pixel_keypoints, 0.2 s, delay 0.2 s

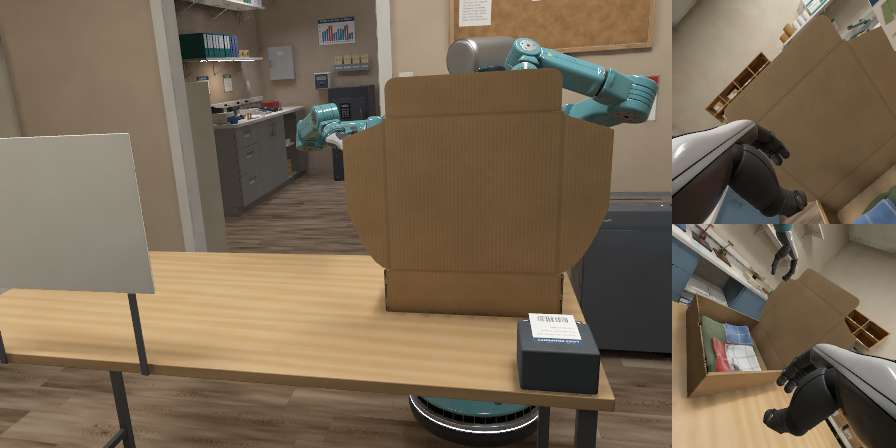R 53 -123 1531, 17 99 2, 37 -4 -93, 36, tips 15 22 124, 21 72 125, 4 72 125. L 399 -203 1237, -1 100 -2, 25 2 97, 49, tips 15 -15 124, 21 -79 125, 4 -79 125. Base. Camera 536, -7 -96 -27

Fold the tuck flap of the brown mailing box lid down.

R511366500513433502523429497t500500500m500500500 L677227470676317469678301462t500500500i500500500 B500500500
